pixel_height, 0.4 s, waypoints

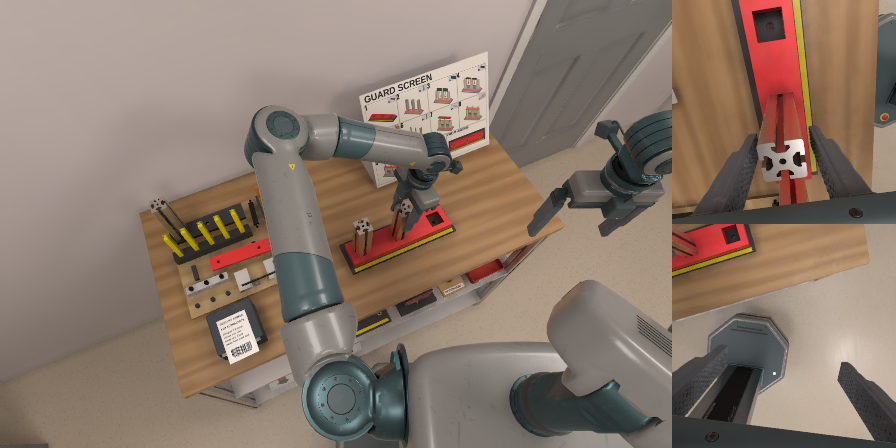R 436 706 352, 0 100 0, 100 0 -1, 128. L 149 941 511, -13 99 -5, 40 1 -92, 58. Base. Camera 1084, -3 89 46, 100 3 0

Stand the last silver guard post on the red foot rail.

R568228378 L399202218500500500500 B500500500
